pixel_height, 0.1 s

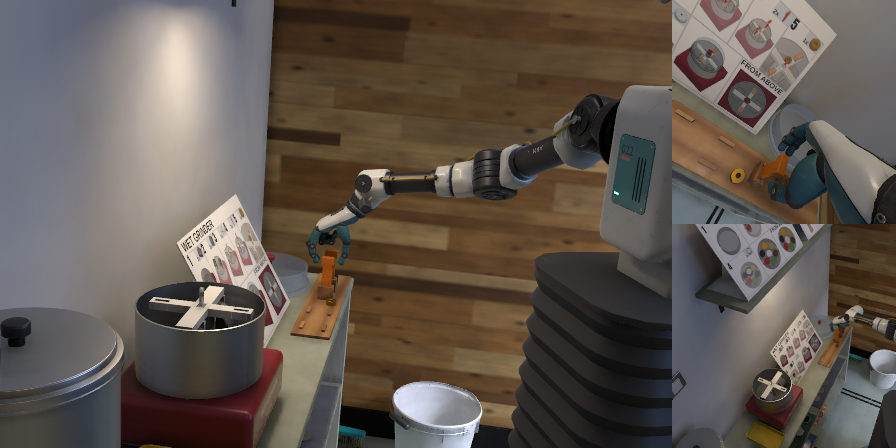R 27 576 1745, 0 100 0, -99 0 15, 46, tips 15 16 124, 23 77 125, 6 77 125, -10 40 66, -21 39 60. Base. Camera 692, 2 27 96, 100 -8 0

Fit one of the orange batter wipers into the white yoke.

R328257116500500500493t500505500i500495500m500495500r500500500l500500500 B500500500
